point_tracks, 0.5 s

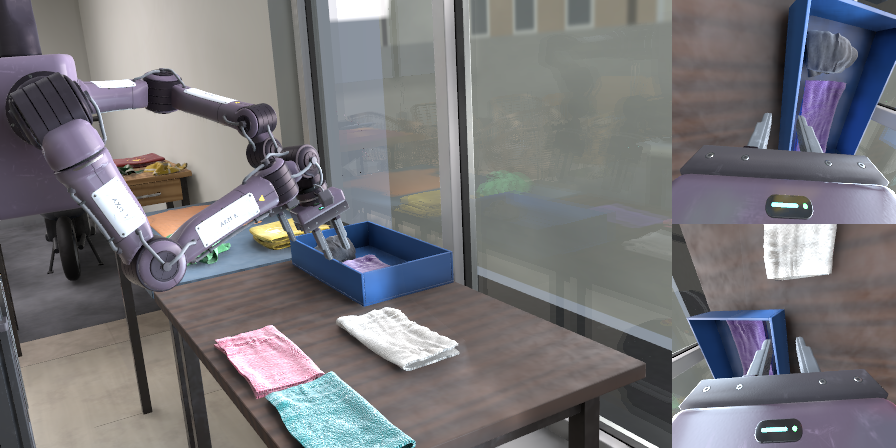R 0 52 1442, 36 85 37, -81 49 -32, 34. L -86 17 1612, 36 86 37, 82 -48 32, 36. Base. Camera 544, -8 -97 -25
0: (314.1, 198.9, 1.397)
1: (345.3, 241.3, 1.451)
2: (324.7, 253.9, 1.434)
10: (279.0, 186.2, 1.568)
11: (308.4, 224.6, 1.620)
12: (289.0, 235.9, 1.603)
base: (0.000, 0.000, 0.000)

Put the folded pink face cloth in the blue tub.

0: (284.2, 208.1, 1.354)
1: (311.5, 256.5, 1.403)
2: (288.6, 266.6, 1.383)
10: (251.3, 194.6, 1.525)
11: (276.9, 238.1, 1.574)
12: (255.4, 247.1, 1.554)
